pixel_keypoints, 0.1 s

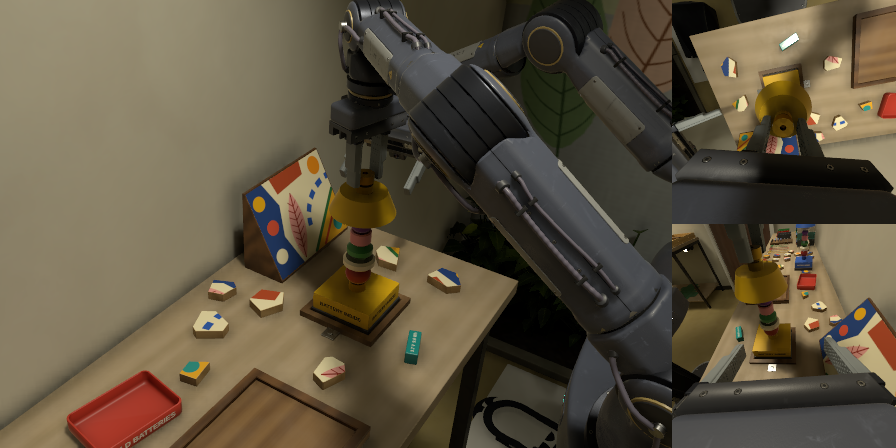R 70 -80 1228, -42 80 -42, -89 -28 37, 110. L 43 -75 1064, -4 84 54, -75 33 -58, 36. Base. Camera 1566, 4 -84 -54

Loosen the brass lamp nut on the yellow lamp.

R566352500 L534312500523426510533421490 B500500500
